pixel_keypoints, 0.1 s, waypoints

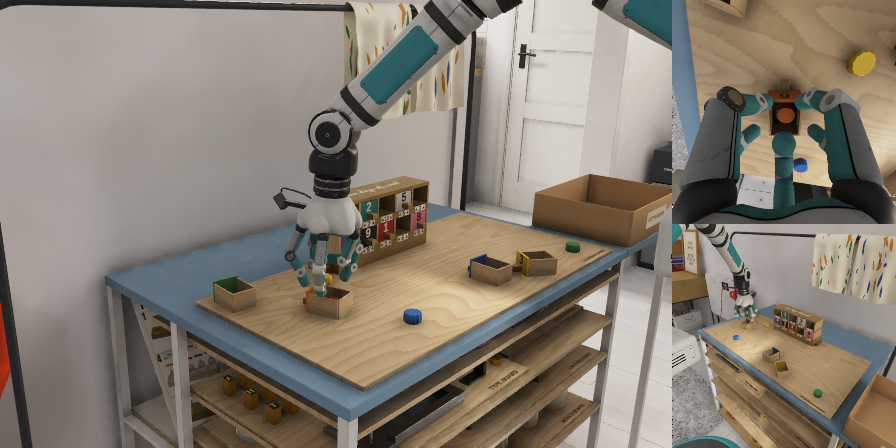R -16 92 1124, -6 95 31, 99 2 12, 48, tips 0 -35 147, 33 -11 147, 24 33 147, 12 -17 93, -39 -12 147. Base. Camera 487, 1 -96 -30

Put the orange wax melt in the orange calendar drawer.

R460462468423561457460576446t500500500i500500499m500500500r500500500l500500500 B500500500
